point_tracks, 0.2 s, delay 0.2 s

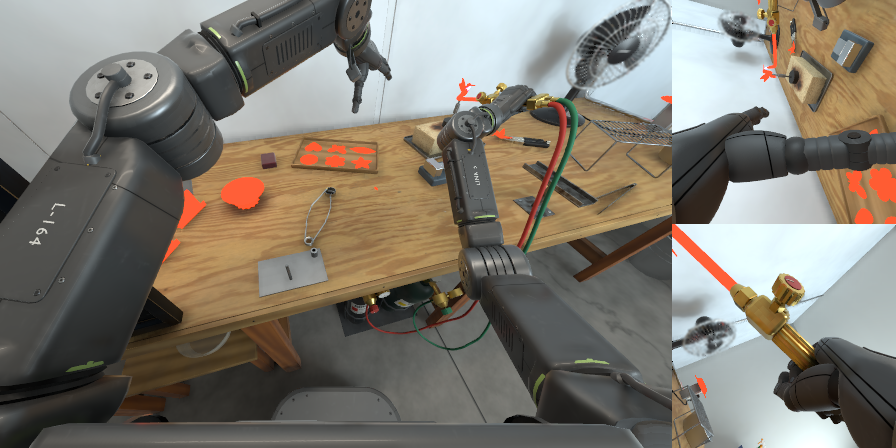R 446 -267 530, 92 12 37, 25 -92 -31, 0, tips 20 54 91, 17 37 54, 4 34 54, -9 31 49, -18 30 46. L 44 -316 511, -29 13 95, -87 38 -32, 81, tips 89 15 58, 23 -120 82, 4 -129 86, -15 -122 82, -33 -103 72. Base. Head 0 49. Camera 1240, 0 -66 -75
0: (489.8, 93.1, 0.485)
1: (521.4, 114.7, 0.533)
2: (525.6, 105.6, 0.526)
3: (0.020, 0.054, 0.091)
4: (0.017, 0.037, 0.054)
5: (0.004, 0.034, 0.054)
6: (-0.009, 0.031, 0.049)
7: (-0.018, 0.030, 0.046)
10: (379.3, 36.0, 0.397)
11: (335.0, 88.5, 0.495)
12: (372.2, 80.6, 0.527)
13: (0.089, 0.015, 0.058)
14: (0.023, -0.120, 0.082)
15: (0.004, -0.129, 0.086)
16: (-0.015, -0.122, 0.082)
17: (-0.033, -0.103, 0.072)
base: (0.000, 0.000, 0.000)
head: (0.001, 0.849)

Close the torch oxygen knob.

0: (491.3, 92.1, 0.481)
1: (522.7, 114.3, 0.529)
2: (527.0, 105.1, 0.523)
3: (0.020, 0.064, 0.083)
4: (0.017, 0.038, 0.052)
5: (0.004, 0.035, 0.054)
6: (-0.009, 0.035, 0.047)
7: (-0.017, 0.032, 0.044)
10: (379.0, 36.0, 0.397)
11: (334.8, 88.5, 0.495)
12: (372.0, 80.5, 0.527)
16: (-0.015, -0.123, 0.081)
17: (-0.033, -0.102, 0.072)
